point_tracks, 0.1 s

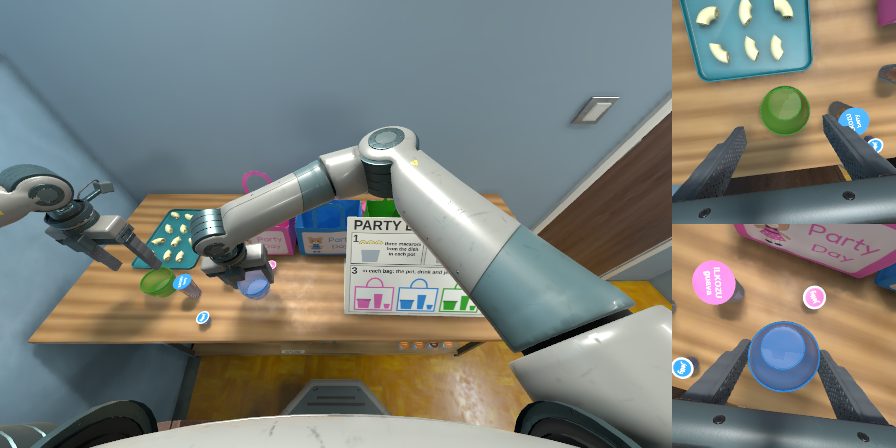R -228 158 622, -3 55 83, 98 -13 12, 83. L -530 107 592, 0 66 75, 100 -1 1, 96. Base. Head 0 49. Camera 658, 0 -66 -75
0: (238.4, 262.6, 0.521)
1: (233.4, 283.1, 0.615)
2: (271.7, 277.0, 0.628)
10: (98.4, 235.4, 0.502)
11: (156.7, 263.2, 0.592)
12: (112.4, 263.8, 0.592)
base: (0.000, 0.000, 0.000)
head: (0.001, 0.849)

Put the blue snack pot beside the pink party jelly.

0: (238.1, 263.7, 0.522)
1: (234.1, 283.8, 0.617)
2: (270.2, 278.0, 0.629)
10: (98.6, 235.3, 0.502)
11: (156.8, 263.2, 0.592)
12: (112.6, 263.7, 0.592)
